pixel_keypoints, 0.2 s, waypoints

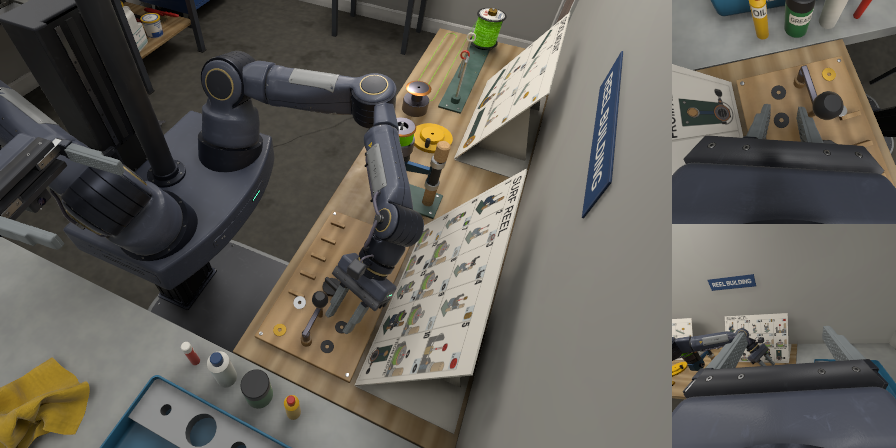R -307 -29 508, 95 28 -11, -29 77 -57, 110. L 9 186 820, -46 82 34, -71 -57 43, 38. Base. Camera 802, 2 -61 -79

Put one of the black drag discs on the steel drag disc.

R164424500281408500212526500 L534568500494625500515655501 B500500500
